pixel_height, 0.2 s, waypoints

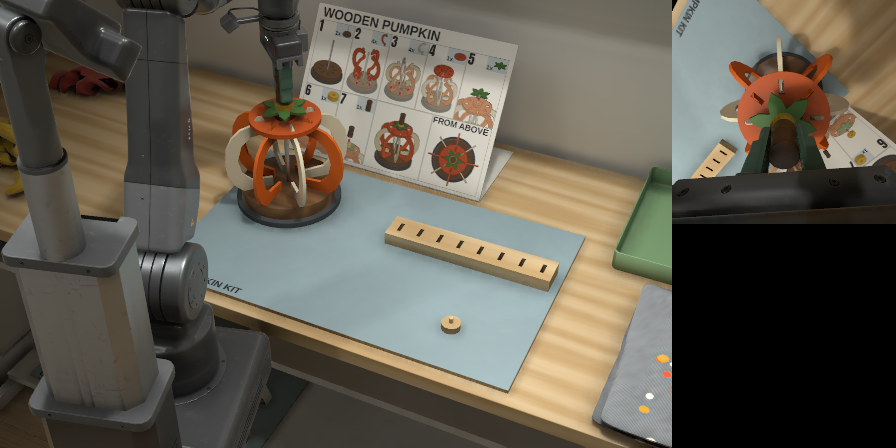R -110 894 1551, 0 100 0, -32 0 95, 27. Camera 1137, -1 61 79, 100 2 0

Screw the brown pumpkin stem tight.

R282090243500559500473
